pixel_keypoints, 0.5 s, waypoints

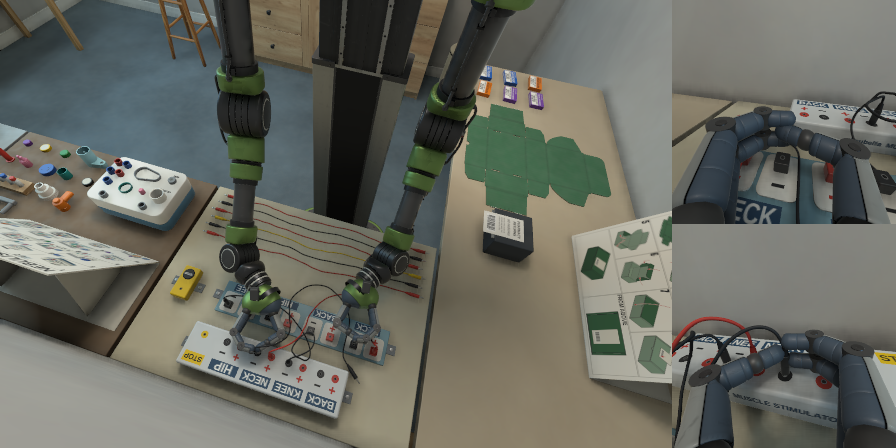R -179 284 676, -3 88 -47, -100 -7 -6, 0, tips 0 -8 128, 12 6 129, -12 10 130. L 46 274 703, -12 86 -50, -99 -12 4, 0, tips 0 1 124, 12 2 128, -12 2 128. Base. Camera 810, 6 -52 -85

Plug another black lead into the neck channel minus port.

R427611522424691524414690524t500519484i500485490m500482489 L523602500514677500525679500t500487489i500512491m500512491 B500500500
